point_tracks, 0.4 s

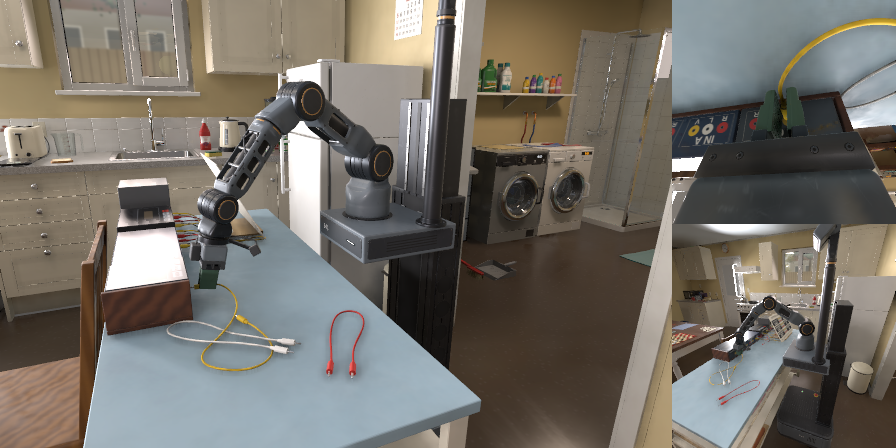R -308 139 1014, -19 96 20, 40 26 -88, 11. Base. Camera 472, 1 -96 -28
0: (213.2, 233.3, 0.990)
1: (205.7, 278.7, 1.027)
2: (207.4, 283.6, 1.001)
base: (0.000, 0.000, 0.000)

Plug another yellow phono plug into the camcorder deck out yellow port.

0: (208.6, 234.0, 0.985)
1: (201.3, 280.4, 1.018)
2: (202.3, 283.7, 1.001)
